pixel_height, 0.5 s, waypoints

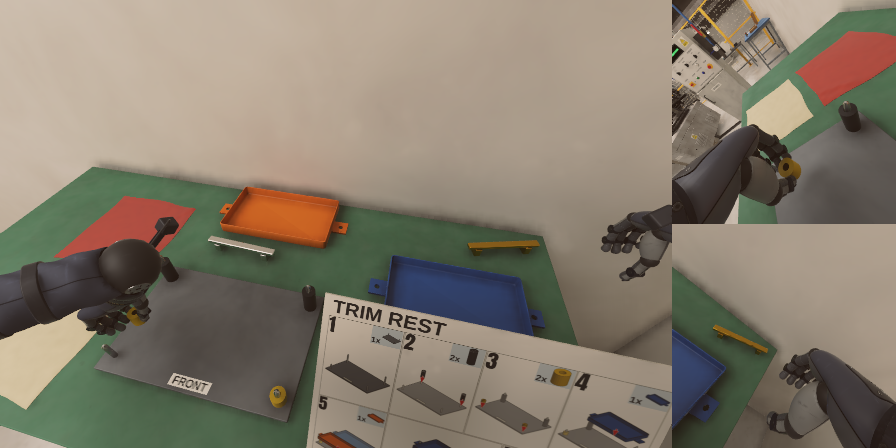R 508 437 347, 0 100 0, 19 0 98, 48, tips 15 15 125, 21 79 125, 4 78 126, -12 79 122, -28 81 110. L -377 531 291, 0 100 1, 98 0 -18, 18, tips 15 -31 124, 21 -66 126, 4 -63 125, -12 -58 122, -28 -60 110. Base. Head 3 45. Camera 617, 0 71 71, 100 0 0

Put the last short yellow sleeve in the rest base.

R618258180t500500500i500500501m500500500r500500500l500500500 L093335085500475501486t502481494i499514496m500504498l500500500 B500500500
